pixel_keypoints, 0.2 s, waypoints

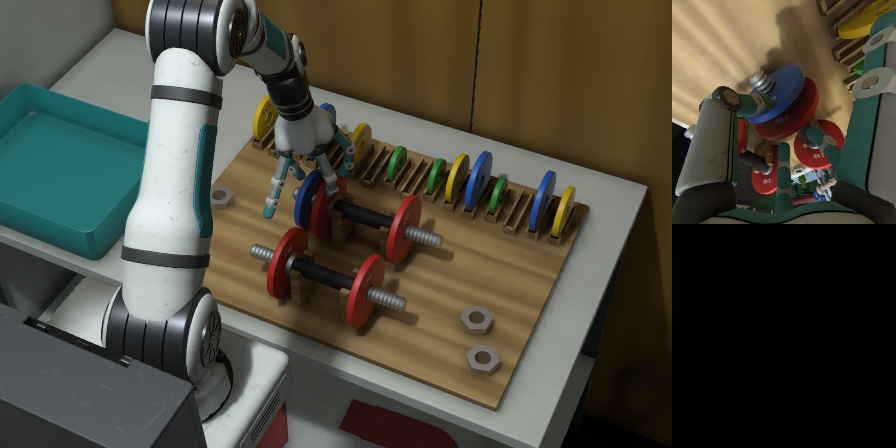R -28 -82 1740, 24 69 68, 87 16 -47, 63, tips 0 -39 147, 112 -37 130, 23 31 146, -23 32 146, -113 -37 129. Base. Camera 1354, -3 -69 -73

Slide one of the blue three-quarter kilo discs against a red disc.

R469365508468437507506447509t500500500i500500500m500501500r500500500l501500501 B500500500
